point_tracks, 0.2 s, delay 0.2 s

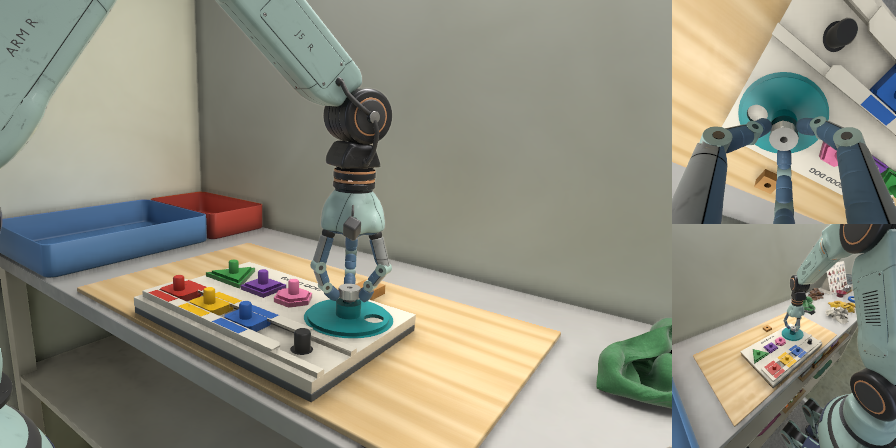R 20 96 721, -3 97 24, -84 -16 52, 34, tips 0 -25 147, 22 13 147, -22 13 146. Base. Camera 1130, 3 -97 -24
0: (352.0, 208.5, 0.692)
1: (364.5, 291.2, 0.707)
2: (333.3, 283.0, 0.735)
3: (0.000, -0.025, 0.147)
4: (0.022, 0.013, 0.147)
5: (-0.022, 0.013, 0.146)
base: (0.000, 0.000, 0.000)

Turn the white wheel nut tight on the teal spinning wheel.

0: (352.0, 209.2, 0.692)
1: (359.5, 288.8, 0.718)
2: (337.5, 286.6, 0.724)
3: (0.000, -0.019, 0.145)
4: (0.016, 0.009, 0.145)
5: (-0.017, 0.010, 0.146)
